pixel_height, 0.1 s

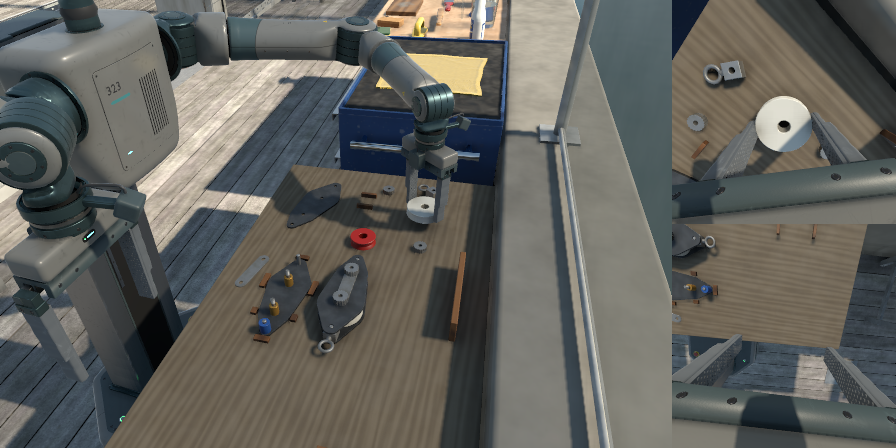R -300 477 433, 0 100 0, -32 0 -95, 128. L 178 695 974, 0 100 0, 57 0 -82, 82. Base. Camera 739, -3 60 80, 100 4 0

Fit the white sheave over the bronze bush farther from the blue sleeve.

R112325262500500500500 L410200079500491500490 B500500500
